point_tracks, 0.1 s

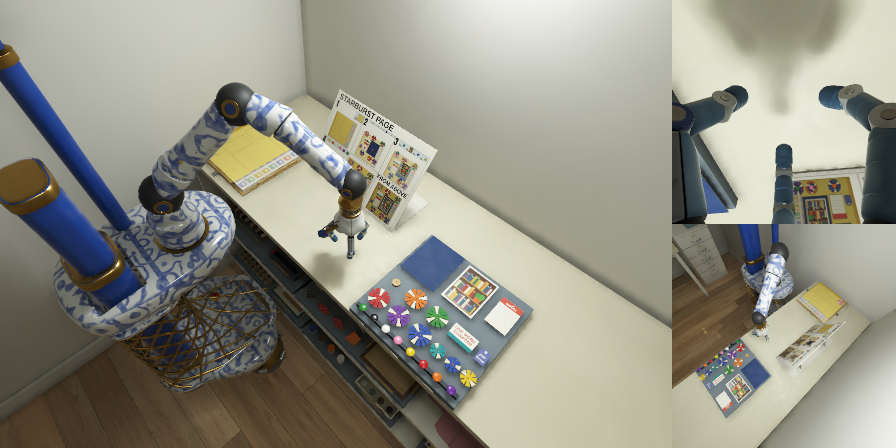R 37 57 1118, -1 62 79, -9 -78 61, 69, tips 0 -43 146, 37 21 146, -37 22 146. Base. Camera 983, 0 -62 -79
0: (348.7, 216.9, 1.023)
1: (348.8, 254.5, 1.091)
2: (345.6, 230.2, 1.145)
3: (0.000, -0.043, 0.146)
4: (0.037, 0.021, 0.146)
5: (-0.037, 0.022, 0.146)
base: (0.000, 0.000, 0.000)

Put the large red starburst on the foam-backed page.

0: (359.0, 230.8, 0.994)
1: (358.6, 268.7, 1.061)
2: (355.0, 242.9, 1.116)
5: (-0.037, 0.021, 0.146)
